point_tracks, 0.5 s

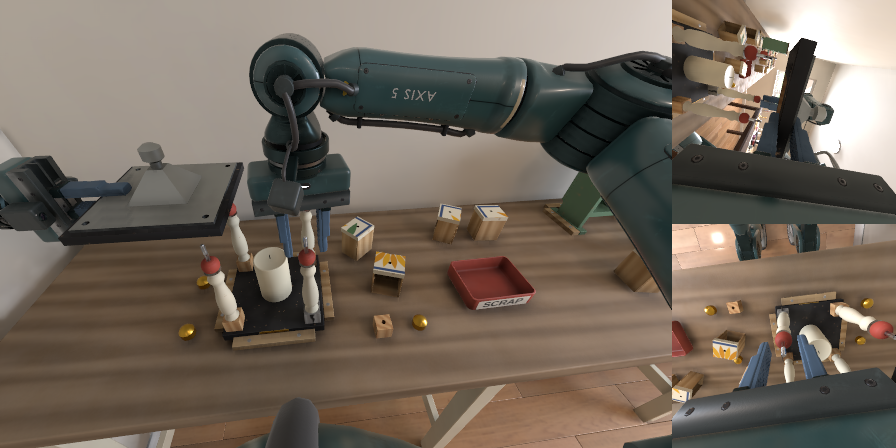R -43 28 376, -1 78 63, -97 14 -18, 37. L -297 -37 376, 99 -6 9, 1 -78 -63, 16. Base. Head -7 39. Camera 457, 0 -78 -63
0: (297.1, 164.3, 0.301)
1: (324.3, 239.9, 0.381)
2: (283.7, 246.1, 0.371)
10: (27.3, 201.4, 0.364)
11: (115.6, 185.3, 0.364)
12: (128.2, 206.9, 0.387)
base: (0.000, 0.000, 0.000)
head: (-0.122, 0.680)

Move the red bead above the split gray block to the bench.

0: (298.9, 180.5, 0.313)
1: (324.8, 250.4, 0.393)
2: (285.6, 256.7, 0.383)
10: (27.4, 201.5, 0.364)
11: (116.2, 186.2, 0.365)
12: (127.4, 205.4, 0.385)
head: (-0.120, 0.680)
